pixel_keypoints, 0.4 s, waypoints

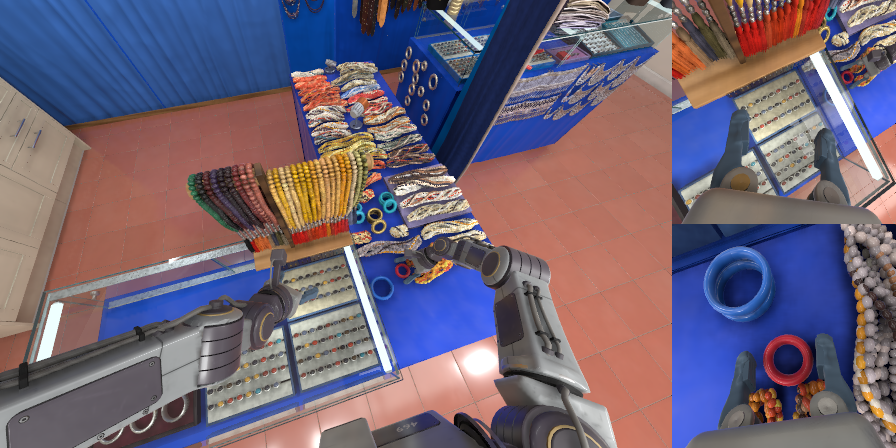R 242 168 809, -57 52 64, -29 -85 43, 66. L -89 137 505, 23 -6 97, 91 37 -19, 72. Base. Head -15 63. Camera 819, 0 -45 -89

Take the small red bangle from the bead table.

R592548509569585508560552508 L432622500 B500500500
